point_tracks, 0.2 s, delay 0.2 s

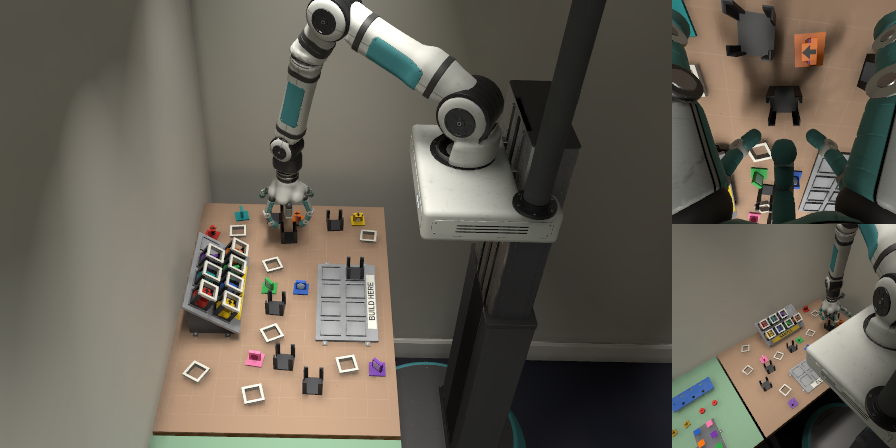R -132 -11 1989, -3 76 65, 67 50 -55, 101, tips 0 -119 127, 111 -36 130, 21 29 147, 12 -17 93, -35 -12 147. Base. Camera 2219, 3 -76 -65
0: (286.9, 184.8, 1.911)
1: (274.1, 208.3, 2.023)
2: (301.5, 230.0, 1.956)
3: (0.000, -0.119, 0.127)
4: (0.111, -0.036, 0.130)
5: (0.021, 0.029, 0.147)
6: (0.012, -0.017, 0.093)
7: (-0.035, -0.012, 0.147)
base: (0.000, 0.000, 0.000)

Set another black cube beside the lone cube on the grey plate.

0: (287.1, 191.9, 1.926)
1: (274.4, 214.7, 2.038)
2: (301.5, 236.5, 1.971)
4: (0.111, -0.036, 0.129)
5: (0.021, 0.030, 0.147)
